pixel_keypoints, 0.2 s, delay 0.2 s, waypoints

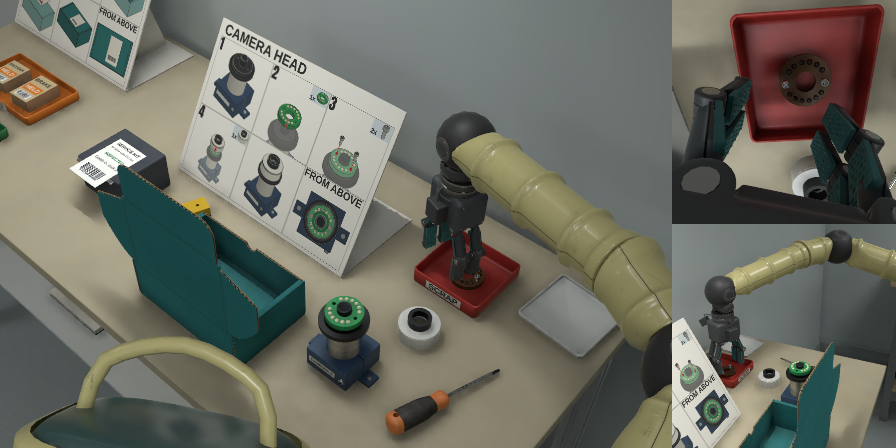R 188 46 1368, 0 72 70, 46 62 -64, 70. Camera 1832, 1 -72 -70

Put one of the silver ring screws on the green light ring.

R620462502598516502628568502
